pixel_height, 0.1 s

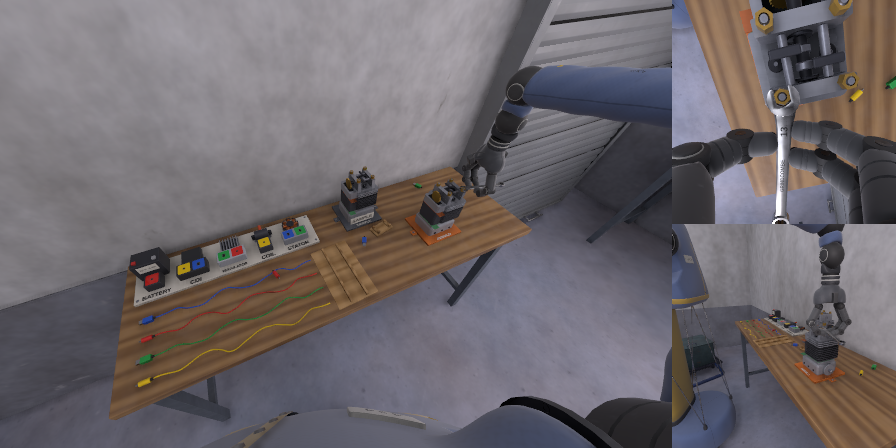R 503 599 714, 0 100 2, -14 -2 99, 10, tips 0 -17 158, 15 15 159, -15 15 159. Base. Head -4 47. Camera 800, 0 74 67, 100 1 0

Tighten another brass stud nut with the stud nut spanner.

R474190201500520500490t500506497i500496498m500494497 B500500500 E501500
